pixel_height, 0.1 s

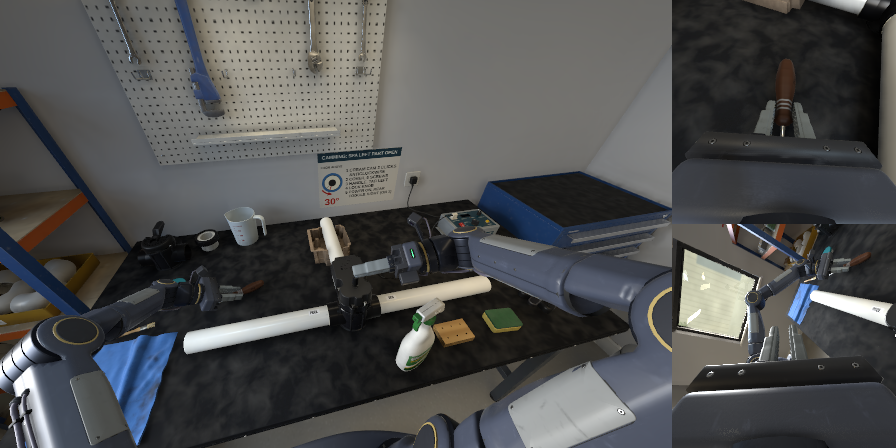R 50 379 333, -96 26 -5, 20 84 51, 14. L -355 710 521, 70 57 43, 53 0 -85, 25. Base. Camera 744, 0 61 80, 100 0 0

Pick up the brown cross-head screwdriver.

R358270365500500500540 L233283087500500500475
